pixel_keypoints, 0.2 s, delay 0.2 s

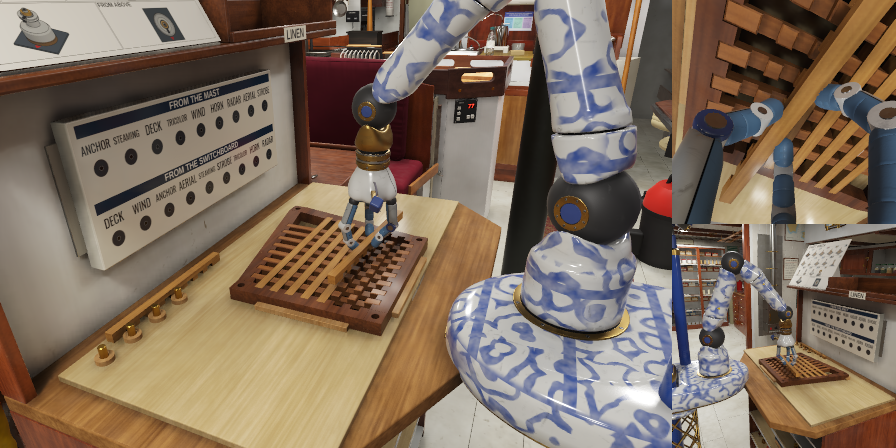R 66 29 891, 1 88 47, -87 -22 44, 35, tips 0 -9 146, 29 18 147, -30 17 147. Base. Camera 487, -2 -90 -43

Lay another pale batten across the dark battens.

R533451476542542481521537470t500510495i498493499m503493498 B500500500
